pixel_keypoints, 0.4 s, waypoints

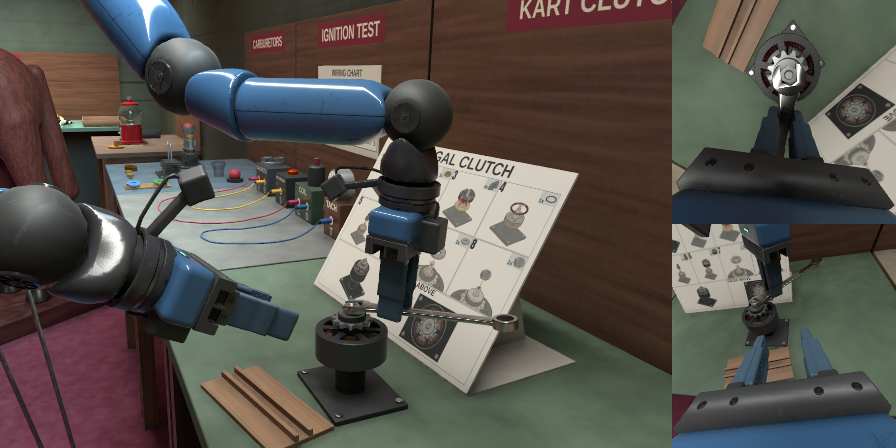R -66 88 566, 71 35 60, 57 21 -80, 44. L 70 96 685, -8 95 29, 49 -22 84, 19. Base. Camera 1234, 2 -97 -25

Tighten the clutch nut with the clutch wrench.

R322576500417616500448648500 L560478480558621471543631492 B500500500
